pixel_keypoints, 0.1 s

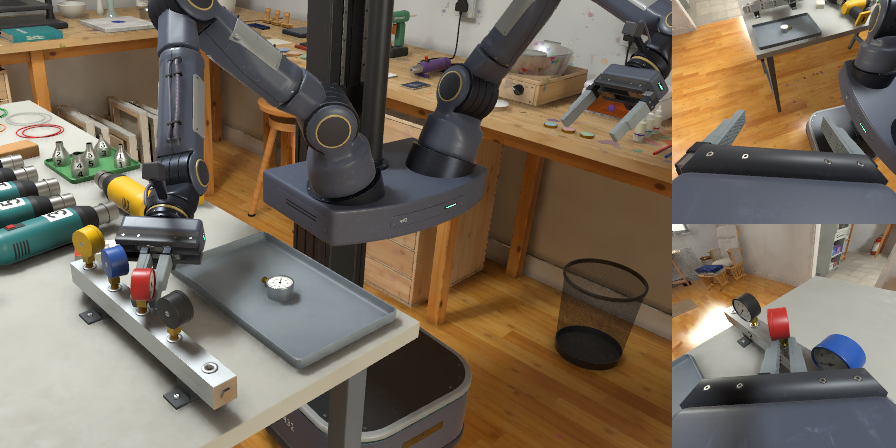R -247 94 867, -4 74 -67, -100 -5 1, 12. L 440 -169 1148, -70 71 -3, -37 -32 87, 110. Camera 545, 5 -90 -44

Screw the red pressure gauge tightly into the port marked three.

R341506498322609497302605501 L800278500728341500781363500
